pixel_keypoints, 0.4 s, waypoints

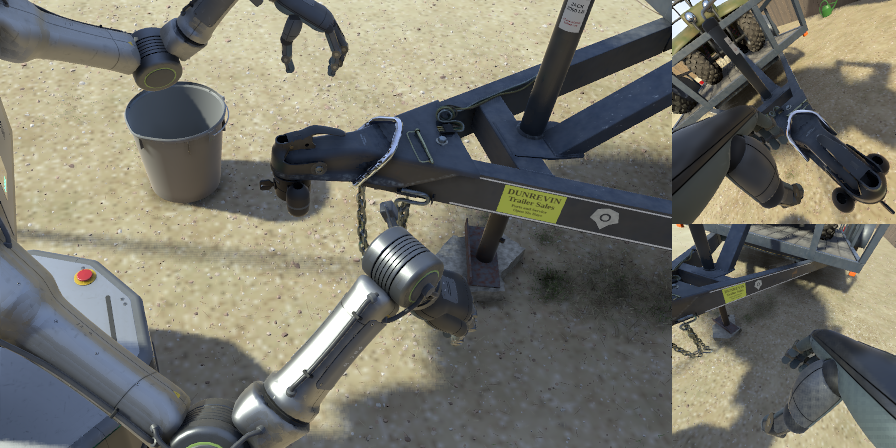R 118 132 1080, -31 42 85, 95 5 32, 89, tips 18 3 148, 25 109 150, 5 110 149, -15 110 145, -33 110 129. L -51 -329 1492, -4 76 64, -100 -5 0, 68, tips 18 -12 148, 25 -98 149, 5 -98 149, -15 -99 145, -33 -104 130. Camera 1462, 3 -71 -71

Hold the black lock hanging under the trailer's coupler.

R587580597519564588569586595t500501499i500498500m500498500r500499500l500500500 L481189508465269508492279492t500489500i500510500m500510500r500510500l500511500
